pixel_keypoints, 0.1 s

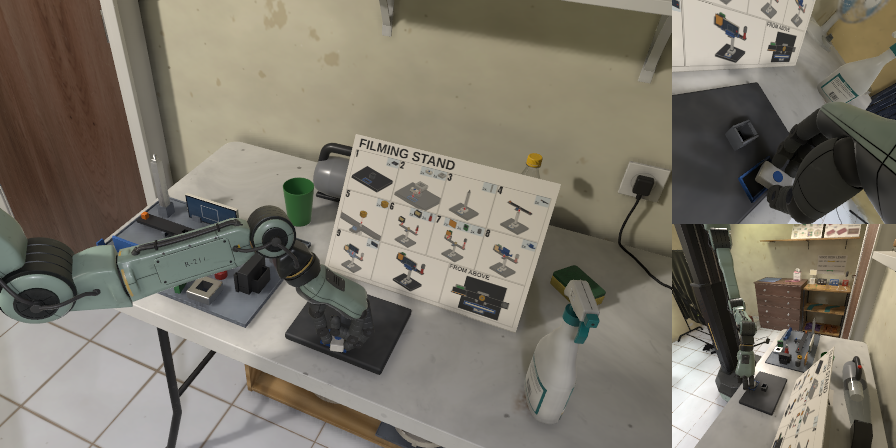R 3 206 1049, -7 85 52, 100 7 2, 20, tips 19 38 148, 31 77 150, 8 77 150, -13 49 75. Camera 862, 2 -79 -62

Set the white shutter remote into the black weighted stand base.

R506577489494655490507657490t502517494i499491497m500490496r500500497
